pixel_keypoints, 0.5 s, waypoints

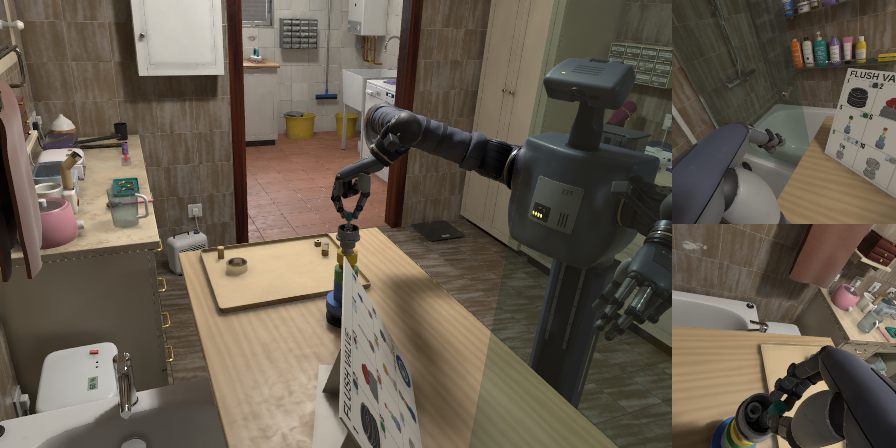R 31 -26 1184, -8 97 21, -98 -12 17, 8, tips 15 35 125, 24 58 125, 6 57 125, -10 42 56, -22 42 51. L 410 141 803, -52 80 32, 36 -14 92, 96, tips 15 13 123, 24 -105 124, 6 -106 125, -10 -40 66, -21 -39 59. Base. Camera 727, 4 -91 -40

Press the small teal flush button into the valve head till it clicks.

R517407502517486503508485502t503526489i497487495m500488494r500500500l501499501 L819545500t500500500i500500500r500500499l500500500 B500500500
